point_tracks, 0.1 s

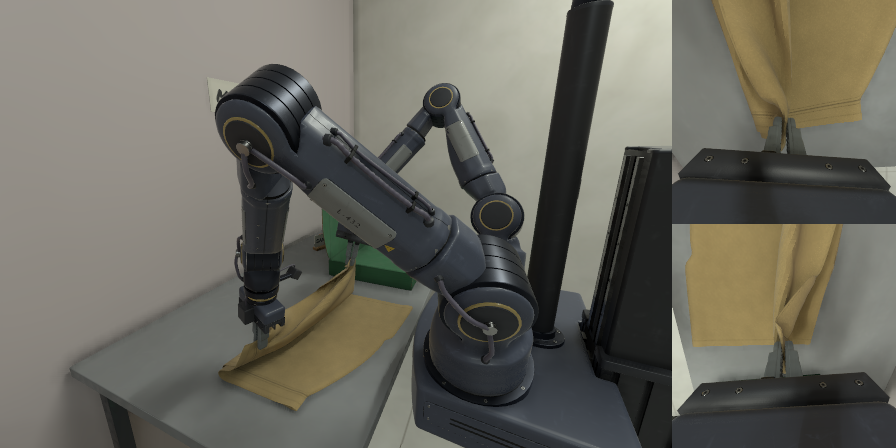R 44 115 964, -18 94 30, -94 -25 23, 4. L -167 258 685, -11 91 40, 67 37 -65, 7. Base. Camera 520, -2 -96 -27
0: (356.7, 223.8, 0.928)
1: (352.8, 260.9, 0.961)
2: (345.5, 258.8, 0.967)
10: (260.5, 295.5, 0.636)
11: (262.7, 343.3, 0.676)
12: (256.5, 335.9, 0.693)
base: (0.000, 0.000, 0.000)

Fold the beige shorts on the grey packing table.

0: (363.1, 229.5, 0.927)
1: (357.2, 266.1, 0.961)
2: (350.8, 264.2, 0.964)
10: (263.8, 300.5, 0.631)
11: (265.3, 347.4, 0.674)
12: (259.5, 339.0, 0.692)
